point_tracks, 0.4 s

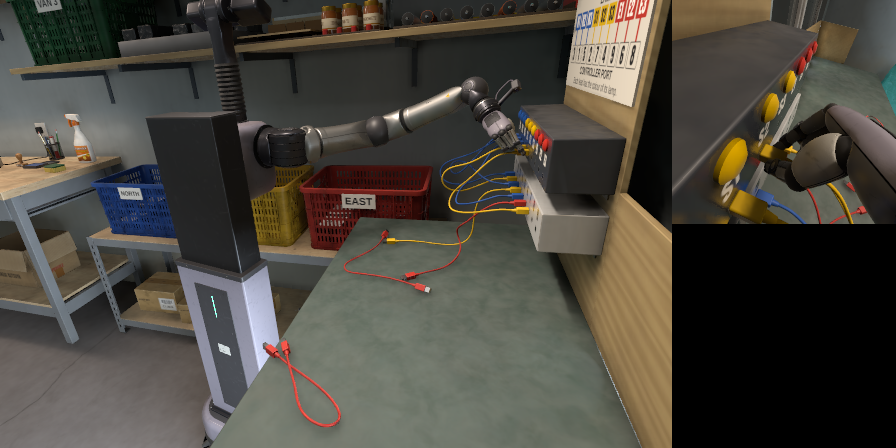R 439 -174 912, 63 77 9, -35 38 -86, 2, tips 10 29 103, 13 50 105, 5 38 53, -9 36 47. Base. Camera 521, -7 -92 -39
0: (490.3, 109.1, 0.901)
1: (520.1, 148.5, 0.921)
2: (520.8, 150.5, 0.902)
3: (0.010, 0.029, 0.103)
4: (0.013, 0.050, 0.105)
5: (0.005, 0.038, 0.053)
6: (-0.009, 0.036, 0.047)
base: (0.000, 0.000, 0.000)

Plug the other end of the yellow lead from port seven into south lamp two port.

0: (493.7, 110.2, 0.901)
1: (523.6, 149.6, 0.920)
2: (524.3, 151.4, 0.903)
3: (0.017, 0.063, 0.083)
4: (0.021, 0.015, 0.082)
